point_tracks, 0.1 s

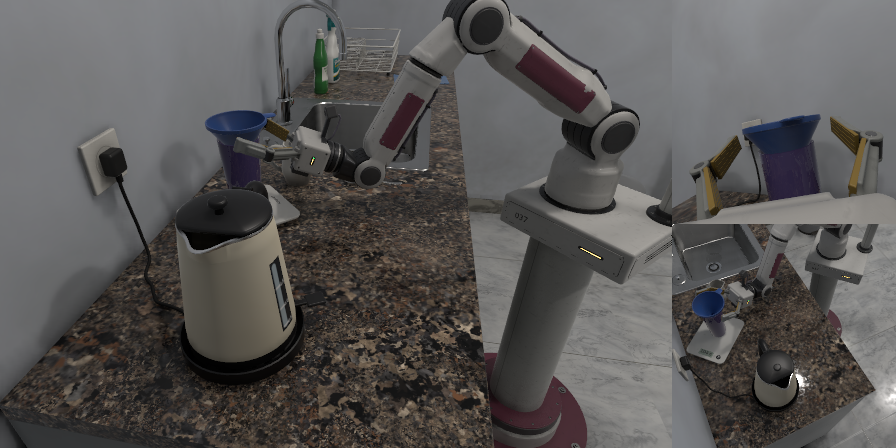R -190 -182 850, -92 -23 -32, -16 -54 83, 140. Camera 1412, -1 -84 -54
0: (295.2, 145.7, 0.889)
1: (234.4, 144.1, 0.784)
2: (236.7, 113.9, 0.917)

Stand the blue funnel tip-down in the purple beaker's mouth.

0: (295.1, 145.5, 0.889)
1: (234.3, 143.7, 0.783)
2: (236.7, 113.6, 0.916)
